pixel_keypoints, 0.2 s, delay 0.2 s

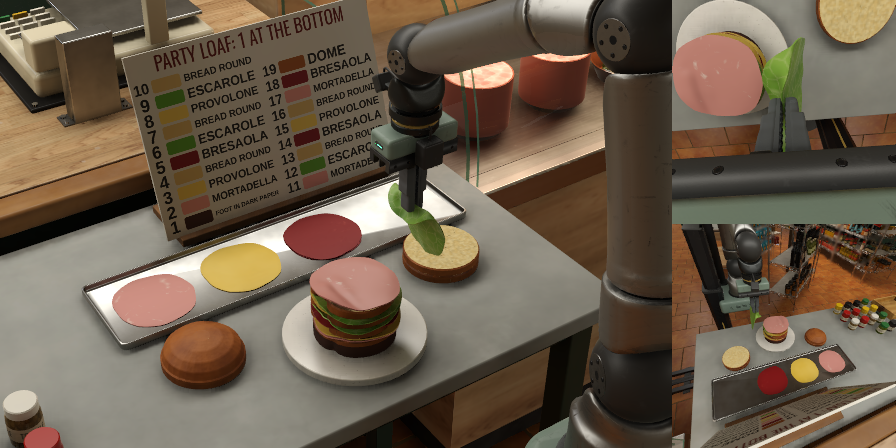R 105 -33 1543, 1 81 58, 85 -31 43, 3. Camera 1070, -1 -82 -58

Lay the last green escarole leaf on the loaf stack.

R545390495536506494552496496
